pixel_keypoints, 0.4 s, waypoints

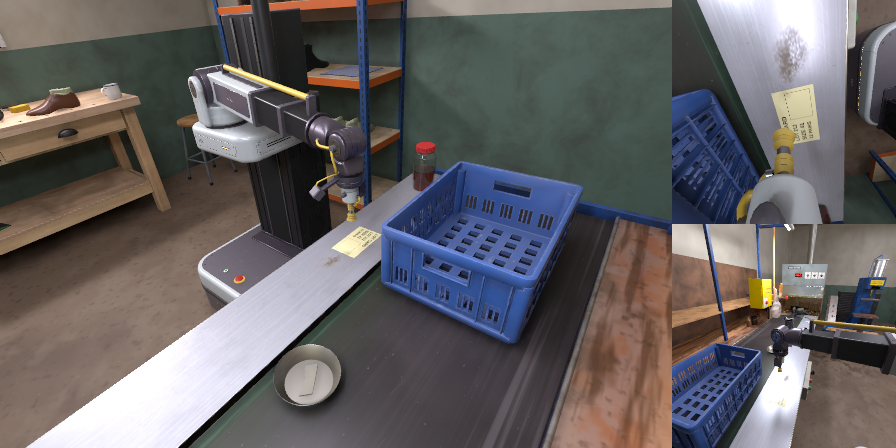R 39 -12 869, 7 84 54, -77 -30 57, 40. Camera 562, -7 -84 -54

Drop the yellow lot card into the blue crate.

R517443576528508573510499570
